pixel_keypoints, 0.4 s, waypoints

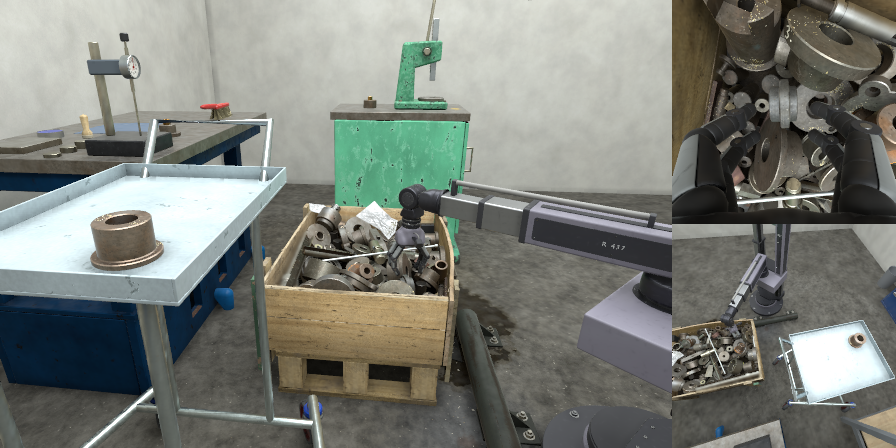R 234 145 1416, -2 93 36, -98 5 -18, 60, tips 19 -38 146, 18 37 147, -18 37 147, -18 -38 147. Camera 868, -1 -93 -36

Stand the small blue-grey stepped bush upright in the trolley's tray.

R572535513581583513556586512t500500500i500500500m500500500r500500500
